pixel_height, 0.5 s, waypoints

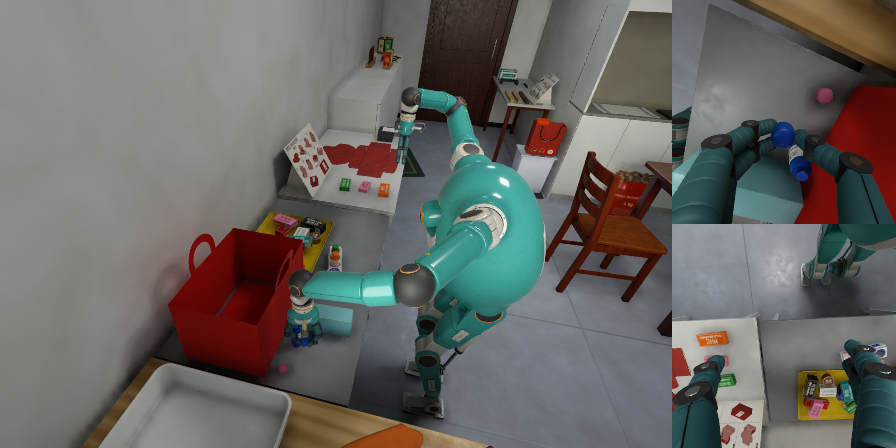R 298 595 1402, 0 100 0, -24 0 -97, 126, tips 0 -75 146, 12 74 147, -12 74 147. L -70 890 676, 0 100 0, -100 0 -9, 16, tips 0 18 145, 12 -15 146, -12 -15 146. Base. Camera 986, 2 57 82, 100 -3 0

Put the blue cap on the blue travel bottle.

R401153390m500500500 L297323123500458500485t500486494i500512496m500512496 B500500500
